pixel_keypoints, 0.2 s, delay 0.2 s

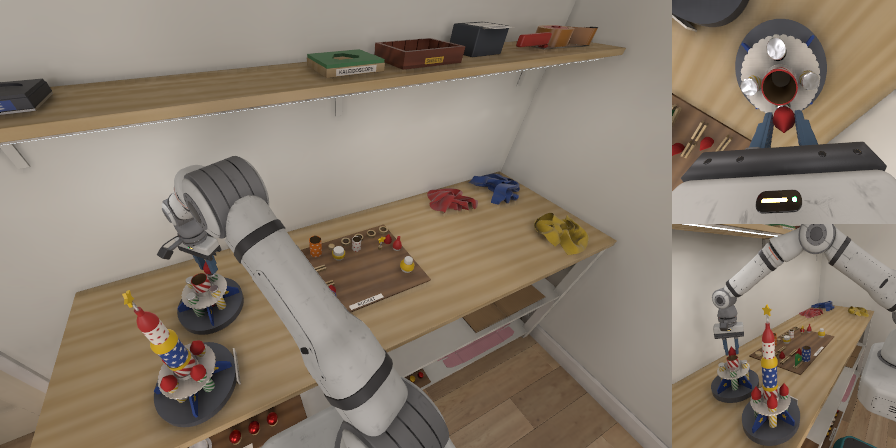R -385 130 851, 0 75 66, -93 -24 27, 30. Camera 1586, 0 -75 -66

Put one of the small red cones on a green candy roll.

R360523505379568506368562503
